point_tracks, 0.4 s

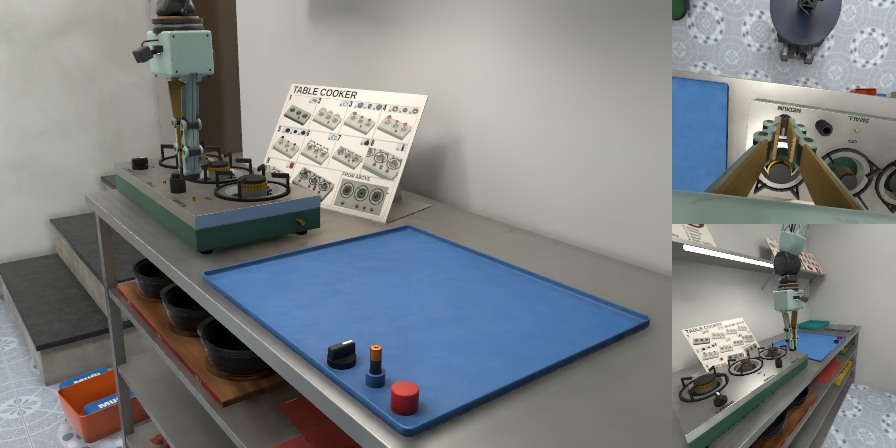R -281 -120 1229, 2 96 29, -55 -24 80, 12. Base. Camera 427, 0 -95 -30
0: (183.0, 97.1, 1.193)
1: (191.4, 161.9, 1.216)
2: (185.3, 159.3, 1.241)
base: (0.000, 0.000, 0.000)

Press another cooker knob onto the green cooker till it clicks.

0: (166.6, 88.4, 1.274)
1: (173.0, 148.8, 1.303)
2: (169.6, 147.2, 1.319)
